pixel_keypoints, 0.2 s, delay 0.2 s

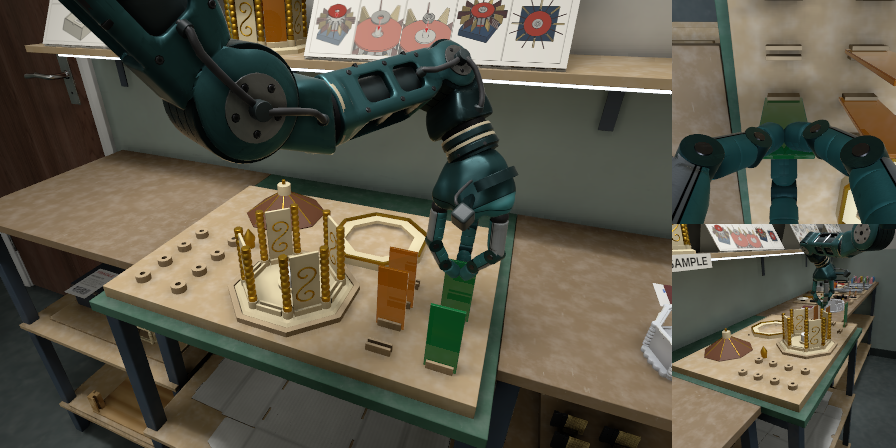R 166 56 561, 1 87 49, -60 -39 70, 4, tips 0 -9 153, 7 4 153, -12 7 153. Base. Camera 1242, -1 -87 -49

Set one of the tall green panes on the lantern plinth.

R638417484631549487618540481t500507497i492495495m510494495 B500500500
